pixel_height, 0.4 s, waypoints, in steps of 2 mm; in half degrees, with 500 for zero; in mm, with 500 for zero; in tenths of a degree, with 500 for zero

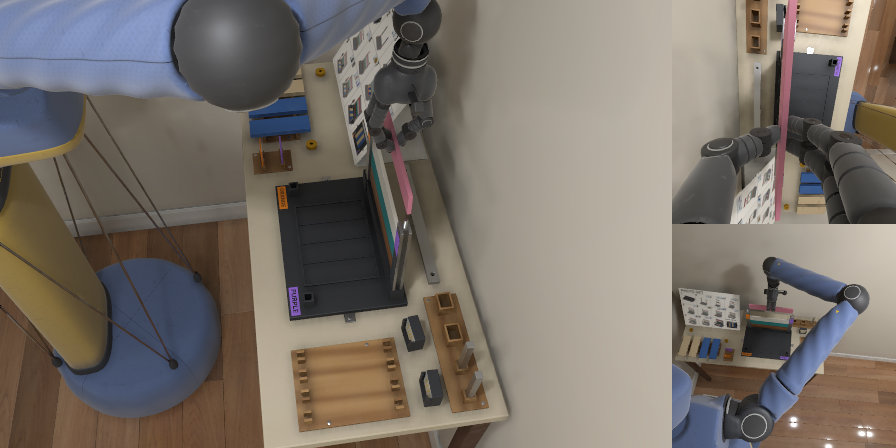R 114 856 818, -5 100 -1, -99 -5 -14, 1, tips 0 -14 176, 15 10 177, -15 10 177. Base. Camera 2066, 0 81 58, 100 0 0

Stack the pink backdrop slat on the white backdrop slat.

R391138601500499504499t500529484i500478489m500478489 B500500500
